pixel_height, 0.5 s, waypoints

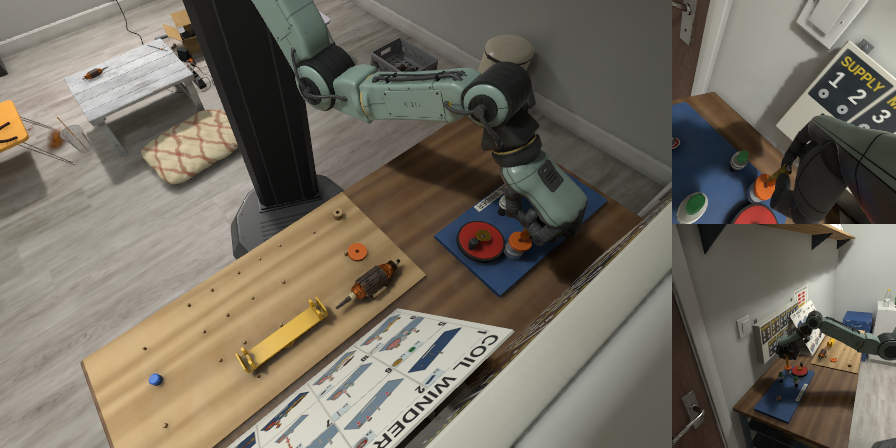R 316 558 337, 5 100 -5, 71 -7 -70, 2, tips 22 39 128, 25 68 131, 8 54 78, -13 51 69. Base. Camera 673, -4 84 54, 100 5 0

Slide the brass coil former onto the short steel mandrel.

R528232103500500500498t500504499i500497498m500500500r500500500 B500500500
